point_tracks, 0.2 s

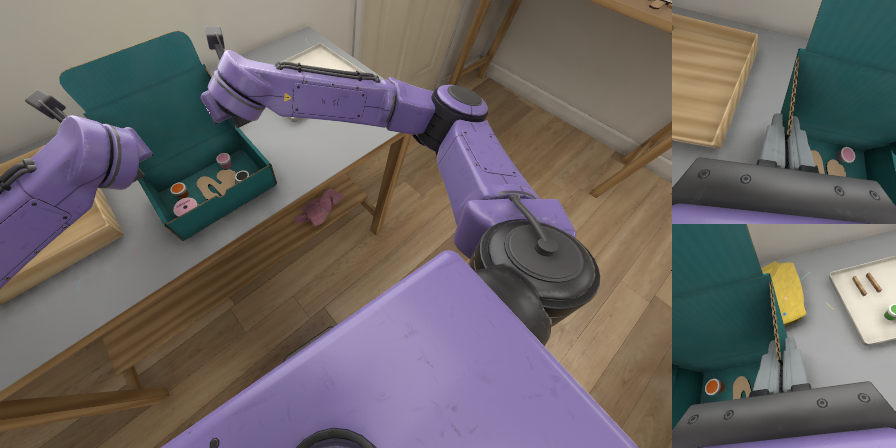R -231 -246 576, -46 -23 86, 80 -53 29, 7. L -398 -126 511, -51 -20 84, 75 -58 31, 7. Base. Camera 553, 0 -47 -88
0: (233.4, 96.3, 0.473)
1: (219.3, 108.6, 0.572)
2: (231.0, 103.3, 0.580)
10: (109.9, 155.0, 0.410)
11: (128.8, 151.8, 0.515)
12: (114.5, 159.2, 0.507)
base: (0.000, 0.000, 0.000)

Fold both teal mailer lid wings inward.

0: (235.4, 100.5, 0.475)
1: (219.9, 110.0, 0.573)
2: (231.5, 104.8, 0.580)
10: (113.8, 159.0, 0.413)
11: (130.3, 153.4, 0.516)
12: (116.2, 160.6, 0.508)
